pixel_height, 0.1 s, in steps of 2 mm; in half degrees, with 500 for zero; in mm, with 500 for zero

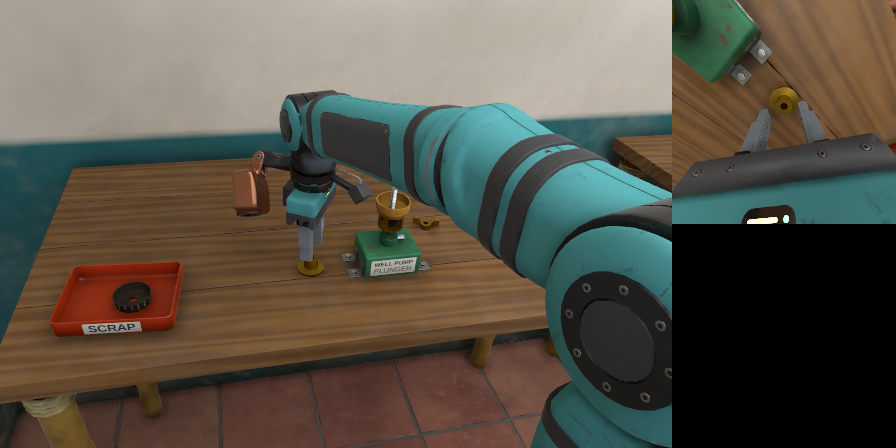R -16 524 685, 0 100 0, -30 0 -96, 40. Camera 1416, 3 57 82, 100 -5 0

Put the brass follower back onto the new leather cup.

R310246444500500500500
